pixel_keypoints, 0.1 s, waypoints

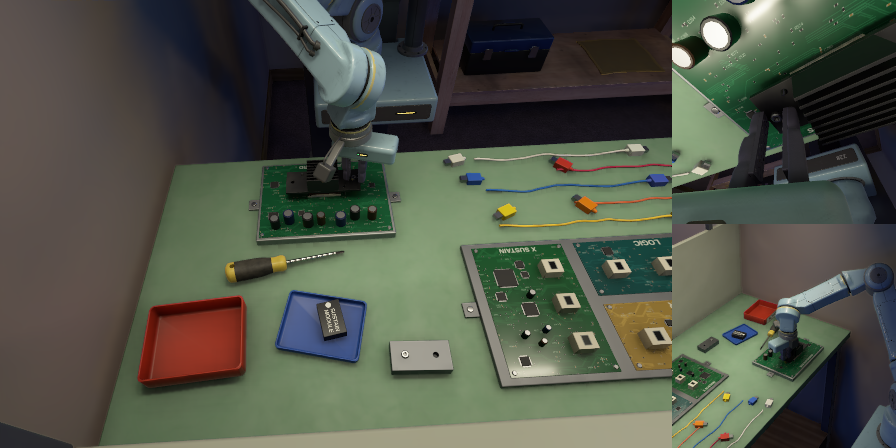R 26 -92 723, 2 61 79, -97 -19 17, 15. Camera 570, -3 -61 -79

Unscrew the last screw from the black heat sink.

R514340503520427497509414509
